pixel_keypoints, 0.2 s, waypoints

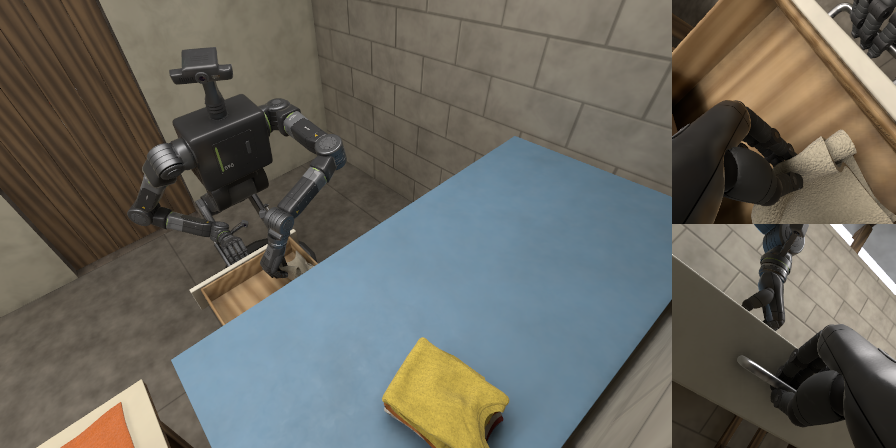R -329 137 1356, 58 79 -22, 21 -40 -89, 0, tips 15 42 123, 20 51 124, 4 48 124, -13 52 122, -28 56 110. L -188 156 1261, 35 52 78, 71 -69 13, 6, tips 16 -31 126, 22 -52 126, 5 -53 126, -12 -47 122, -27 -49 109. Base. Camera 1712, -9 -72 -69

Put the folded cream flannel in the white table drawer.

R395515500411554504411551496t504524488i500489495m500497498r501497498l501496499 L426546501445567500442571501t502474491i498512495m500507497r500500500l500499500 B500500500
